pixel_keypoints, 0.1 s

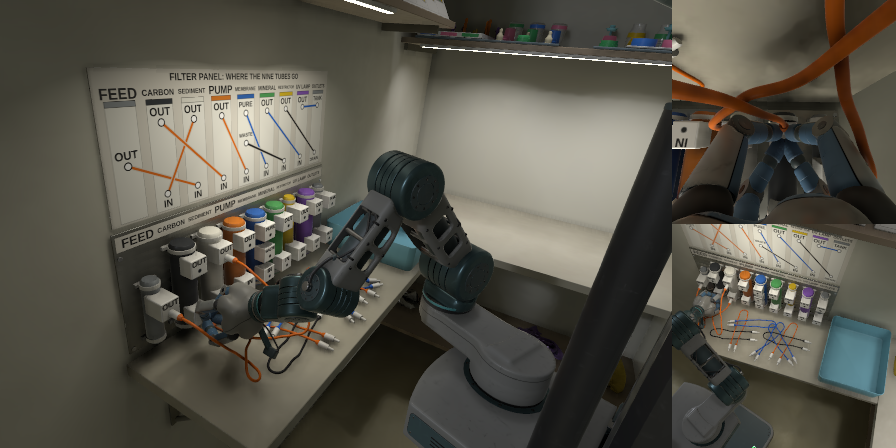R -268 198 836, -77 25 58, -63 -42 -65, 5, tips 0 -16 154, 15 0 155, 0 8 153, -8 0 152. Base. Camera 1472, 8 -91 -40

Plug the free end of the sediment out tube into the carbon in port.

R409629510374633505367630509t500530477i456500458m500461462r538500463 B500500500
